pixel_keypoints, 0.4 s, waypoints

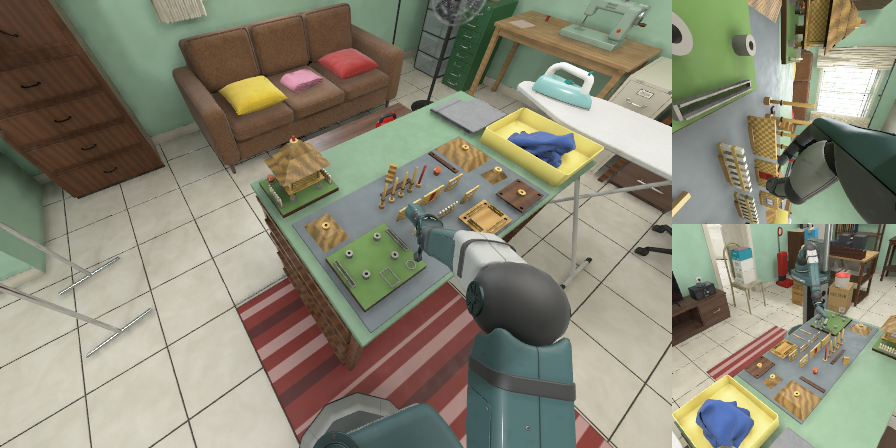R 297 -28 881, 60 -1 80, -58 -69 43, 11, tips 15 28 124, 15 65 125, 6 44 74. Base. Head 72 54. Camera 803, 0 -58 -81

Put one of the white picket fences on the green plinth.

R572501569590505557581492561t500500500i499500500m500500499
